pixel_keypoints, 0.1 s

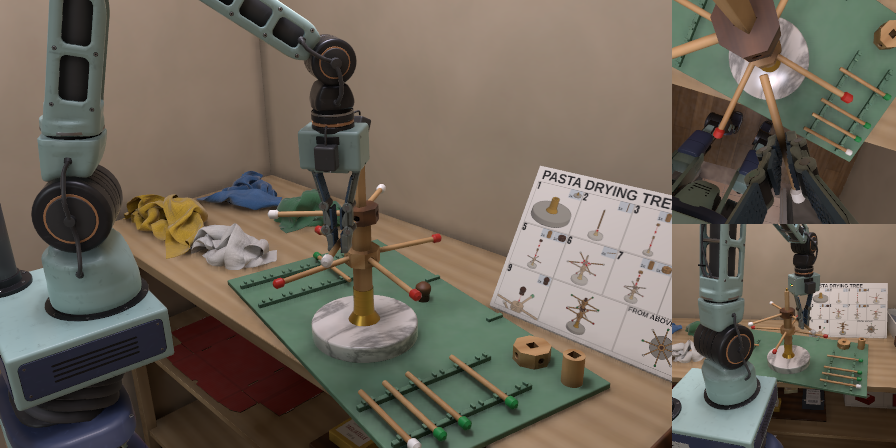R 6 23 1084, 5 92 38, 96 6 -28, 8. Base. Camera 700, -5 -92 -38

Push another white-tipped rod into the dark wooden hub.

R500411507498516506510517508 B500500500
